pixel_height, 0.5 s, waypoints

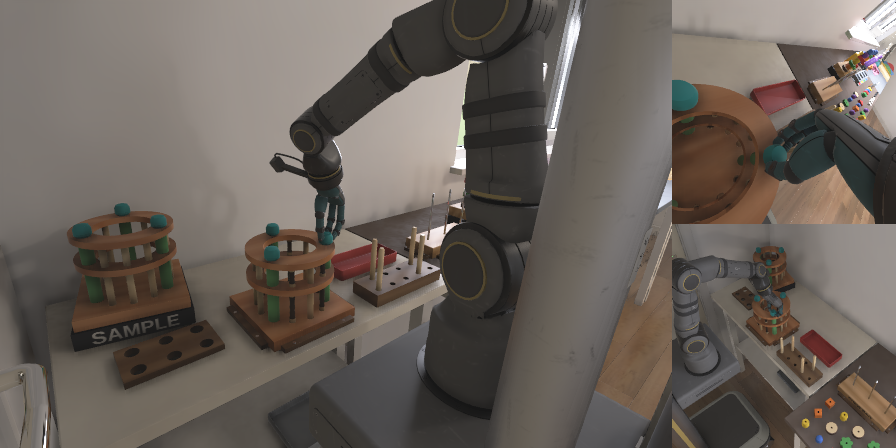R -11 271 682, -11 98 -18, 52 21 83, 20, tips 13 22 104, 21 55 106, 6 56 105. Base. Camera 442, 1 34 94, 100 -3 0

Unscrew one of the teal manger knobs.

R325233171501366500485t501514496i499492498m500494498 B500500500
